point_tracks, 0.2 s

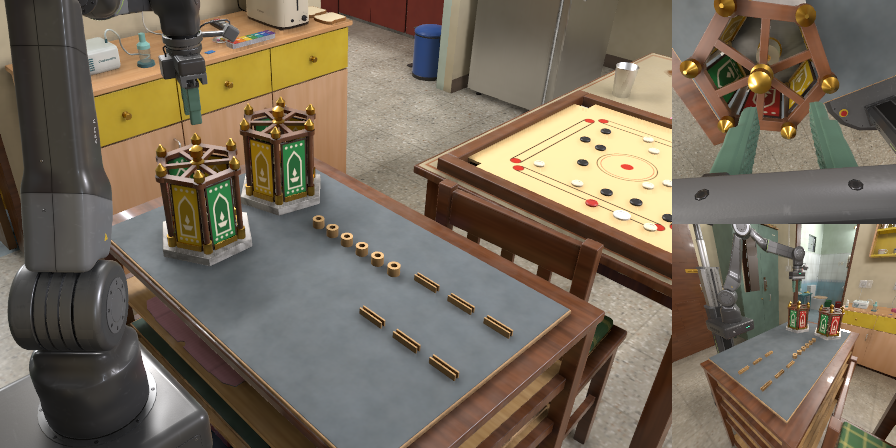R -270 -209 1248, 0 83 55, 40 51 -76, 38. Base. Camera 830, 0 -83 -55
0: (183.3, 49.5, 1.181)
1: (187.9, 106.1, 1.270)
2: (195.3, 117.9, 1.225)
base: (0.000, 0.000, 0.000)

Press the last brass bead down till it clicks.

0: (158.9, 35.7, 1.168)
1: (163.1, 90.9, 1.268)
2: (173.2, 108.5, 1.200)
